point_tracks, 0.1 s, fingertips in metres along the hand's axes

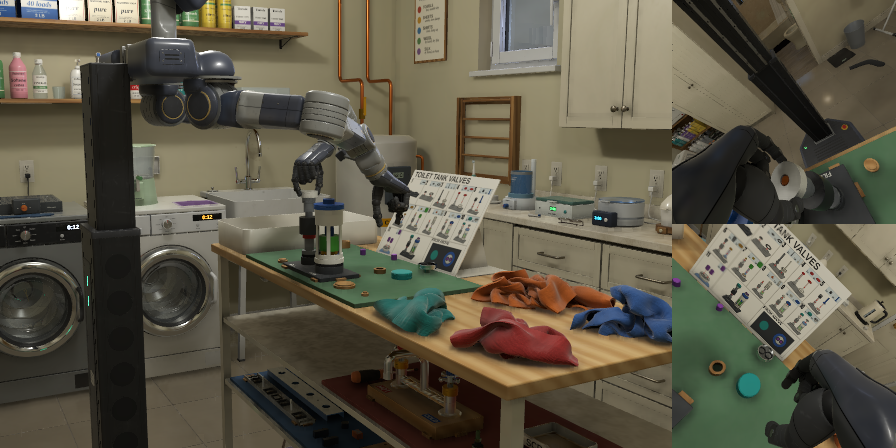R 135 -9 1919, 0 99 15, 80 -9 60, 28, tips 14 17 124, 15 77 125, 6 43 74, -10 40 66, -21 40 59. L -79 -93 2101, 1 99 15, 81 -9 58, 28, tips 15 -17 124, 15 -75 125, 6 -45 63, -11 -43 56, -22 -42 51. Base. Camera 451, 0 -99 -15
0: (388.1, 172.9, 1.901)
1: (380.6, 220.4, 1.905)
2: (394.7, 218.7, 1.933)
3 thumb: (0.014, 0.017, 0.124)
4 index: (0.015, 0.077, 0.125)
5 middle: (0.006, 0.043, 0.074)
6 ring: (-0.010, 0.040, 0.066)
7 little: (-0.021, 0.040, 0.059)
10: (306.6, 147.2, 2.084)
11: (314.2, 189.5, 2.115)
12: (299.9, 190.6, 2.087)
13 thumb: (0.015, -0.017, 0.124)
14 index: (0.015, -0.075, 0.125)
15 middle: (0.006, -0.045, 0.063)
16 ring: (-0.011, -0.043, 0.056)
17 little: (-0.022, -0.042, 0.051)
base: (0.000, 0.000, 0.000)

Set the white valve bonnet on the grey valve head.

0: (388.3, 172.9, 1.901)
1: (380.8, 220.5, 1.905)
2: (394.8, 218.8, 1.933)
3 thumb: (0.015, 0.017, 0.124)
5 middle: (0.006, 0.044, 0.073)
7 little: (-0.022, 0.040, 0.059)
10: (307.3, 146.9, 2.082)
11: (312.6, 189.4, 2.109)
12: (302.9, 190.1, 2.090)
13 thumb: (0.015, -0.022, 0.124)
14 index: (0.016, -0.070, 0.125)
16 ring: (-0.011, -0.043, 0.055)
17 little: (-0.021, -0.042, 0.050)
